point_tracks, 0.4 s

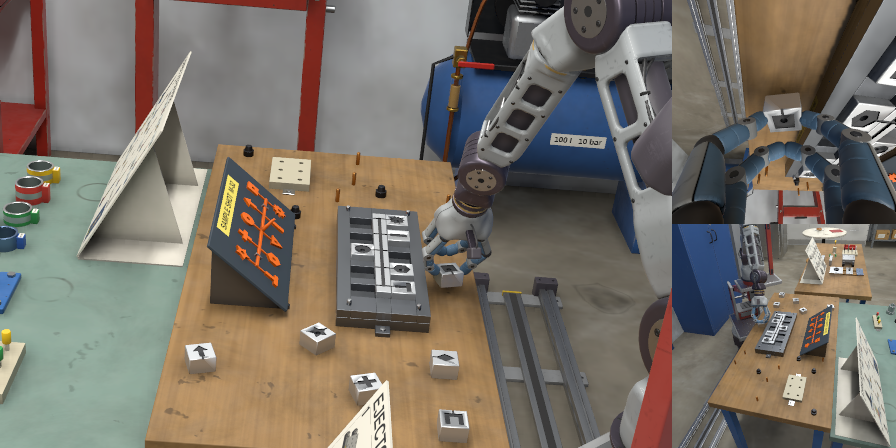R 192 60 1914, -15 61 78, -98 1 -20, 34, tips 19 -25 146, 18 25 147, -18 6 141, -18 -5 141. Base. Camera 967, 8 -88 -46
0: (464.2, 214.7, 1.820)
1: (462.6, 257.9, 1.919)
2: (432.2, 258.5, 1.908)
3: (0.019, -0.025, 0.146)
4: (0.018, 0.025, 0.147)
5: (-0.018, 0.006, 0.141)
6: (-0.018, -0.005, 0.141)
base: (0.000, 0.000, 0.000)

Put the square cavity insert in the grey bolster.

0: (456.5, 185.3, 1.825)
1: (445.5, 229.7, 1.922)
2: (424.7, 231.9, 1.908)
3: (0.019, -0.005, 0.139)
4: (0.018, -0.004, 0.135)
5: (-0.018, -0.003, 0.136)
6: (-0.018, 0.004, 0.137)
